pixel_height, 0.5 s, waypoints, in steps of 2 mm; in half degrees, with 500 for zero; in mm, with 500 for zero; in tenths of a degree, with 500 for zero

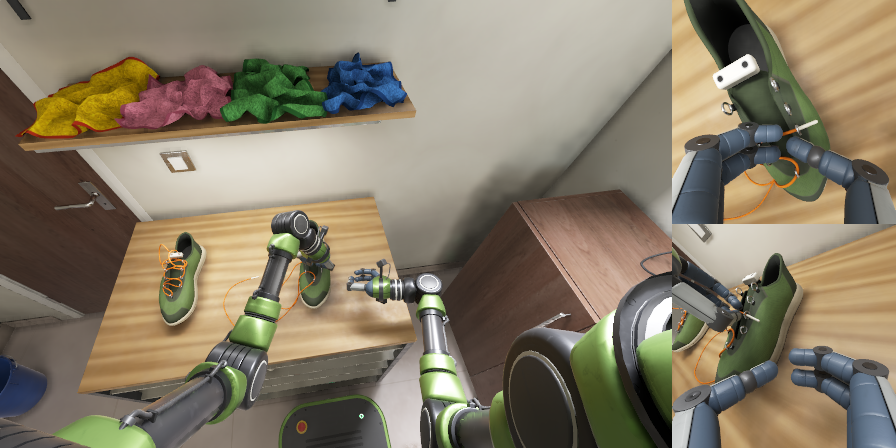R 52 824 403, -68 50 54, 73 42 53, 11, tips 0 -14 129, 12 13 131, -12 14 131. L -67 807 443, -7 98 21, 90 15 -41, 4, tips 0 11 130, 12 -10 131, -12 -10 130. Base. Camera 1785, 0 80 60, 100 0 0

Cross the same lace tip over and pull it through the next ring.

R334262491461466477501t500500500i500500500m500500499 L299259503500500500501t500500499i500500500m500500500 B500500500
